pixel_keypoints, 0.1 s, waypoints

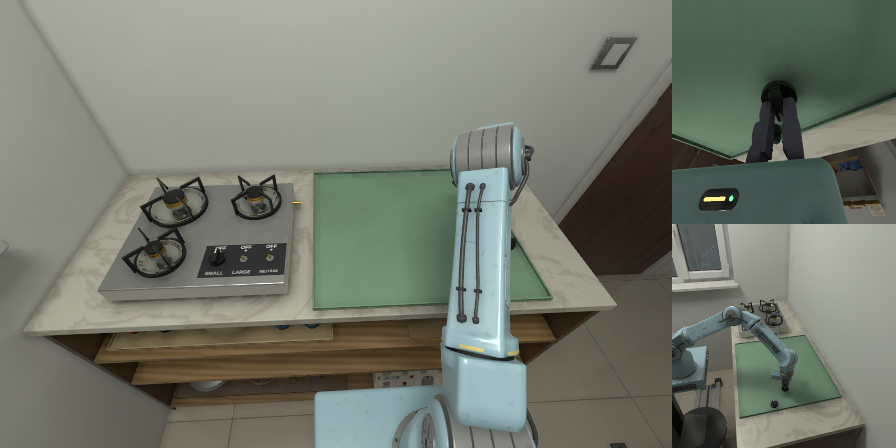R 427 -28 883, 0 69 73, 35 -68 64, 10. Base. Camera 1542, 0 -68 -73

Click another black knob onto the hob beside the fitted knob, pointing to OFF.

R631432454618486461617479456 B500500500
